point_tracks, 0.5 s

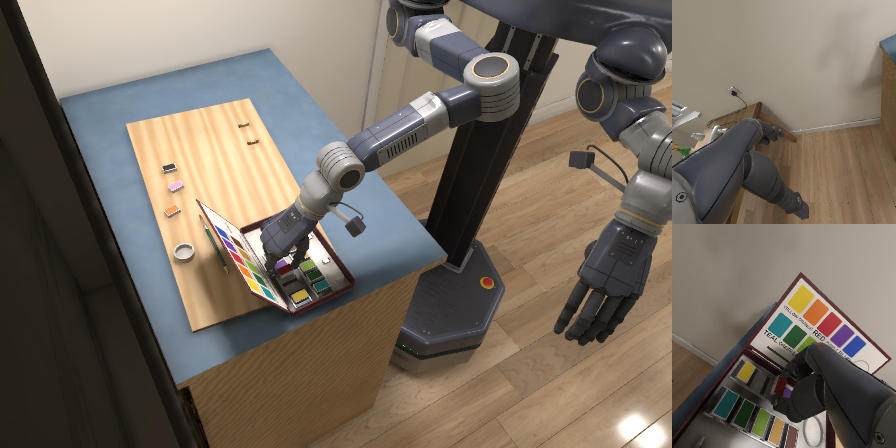R -97 84 1003, -8 64 77, -85 36 -38, 14, tips 15 28 124, 15 68 125, 6 45 62, -10 42 56, -22 42 51. L 352 111 767, -8 64 77, 51 -63 58, 96, tips 15 12 123, 21 -106 124, 4 -106 125, -13 -107 122, -28 -104 102. Base. Camera 877, 8 -64 -76
0: (284.8, 227.5, 0.911)
1: (292.3, 263.5, 1.009)
2: (276.8, 270.2, 0.996)
3: (0.015, 0.028, 0.124)
4: (0.015, 0.068, 0.125)
5: (0.006, 0.045, 0.062)
6: (-0.010, 0.042, 0.056)
7: (-0.022, 0.042, 0.051)
10: (613.3, 249.3, 0.675)
11: (582.8, 271.0, 0.801)
12: (563.6, 327.7, 0.734)
13: (0.015, 0.012, 0.123)
14: (0.021, -0.106, 0.124)
15: (0.004, -0.106, 0.125)
16: (-0.013, -0.107, 0.122)
17: (-0.028, -0.104, 0.102)
base: (0.000, 0.000, 0.000)

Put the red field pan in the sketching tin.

0: (286.2, 231.4, 0.917)
1: (290.4, 268.1, 1.013)
2: (281.2, 272.1, 1.005)
3: (0.017, 0.041, 0.121)
4: (0.017, 0.055, 0.122)
6: (-0.010, 0.043, 0.056)
7: (-0.022, 0.042, 0.050)
10: (613.3, 249.6, 0.675)
11: (582.8, 271.2, 0.801)
12: (563.6, 327.9, 0.734)
